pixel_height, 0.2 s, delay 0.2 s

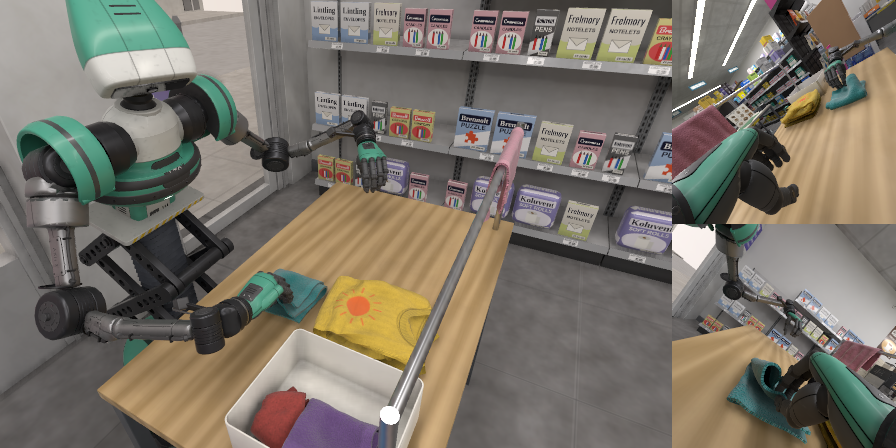R -148 626 660, 28 81 51, 39 -58 71, 0, tips 15 41 122, 21 55 125, 4 55 124, -12 51 122, -27 54 110. L 83 549 1033, 5 91 -41, -12 42 90, 33, tips 15 -23 125, 21 -71 125, 4 -71 125, -13 -72 122, -28 -73 110. Base. Camera 666, -1 55 84, 100 2 0

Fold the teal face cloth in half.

R273298039500500499500t501505498i499496498m500499499l500500500 L366186117500500500501t500500500i500499500m500500500r500500500l500500500 B500500500
